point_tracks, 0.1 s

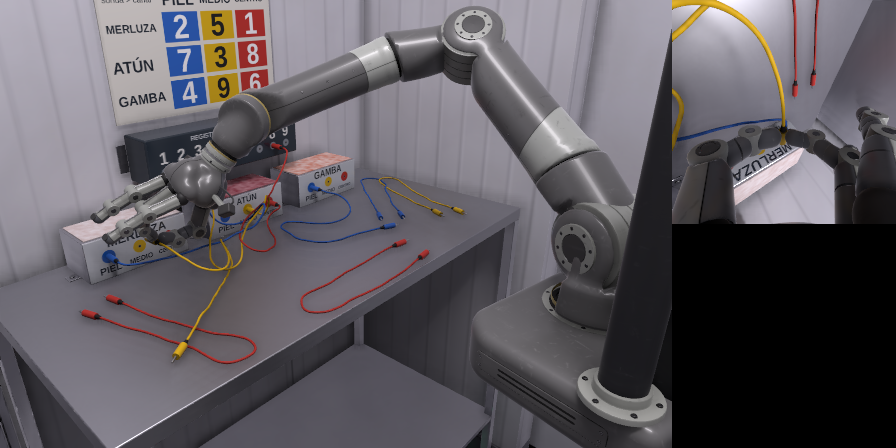R -325 28 942, -63 76 13, -50 -28 -82, 4, tips 0 -16 159, 30 101 173, 0 12 161, -30 99 175. Base. Camera 475, -2 -92 -39
0: (194.0, 187.2, 0.927)
1: (159.1, 240.5, 0.952)
2: (148.7, 237.1, 0.932)
3: (0.000, -0.016, 0.159)
4: (0.030, 0.101, 0.173)
5: (0.000, 0.012, 0.161)
6: (-0.030, 0.099, 0.175)
base: (0.000, 0.000, 0.000)

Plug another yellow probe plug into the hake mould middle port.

0: (193.5, 194.3, 0.957)
1: (157.7, 243.4, 0.984)
2: (148.9, 240.1, 0.969)
3: (0.000, 0.000, 0.148)
4: (0.030, 0.098, 0.174)
5: (0.000, -0.014, 0.143)
6: (-0.030, 0.096, 0.175)
